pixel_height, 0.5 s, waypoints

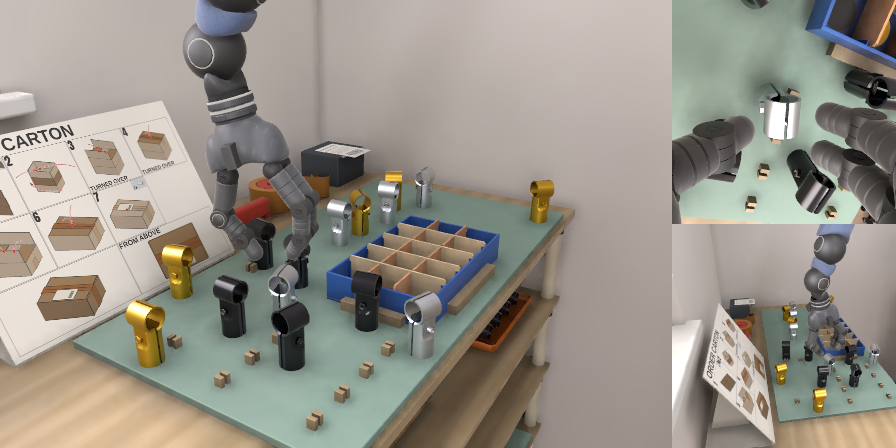R -88 339 764, 24 97 -6, 93 -24 -27, 42, tips 0 -33 177, 15 32 178, -15 31 178. Base. Camera 470, 0 38 93, 100 1 0

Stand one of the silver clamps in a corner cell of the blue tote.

R276259109500501500497t500503499i500499500m500499500 B500500500
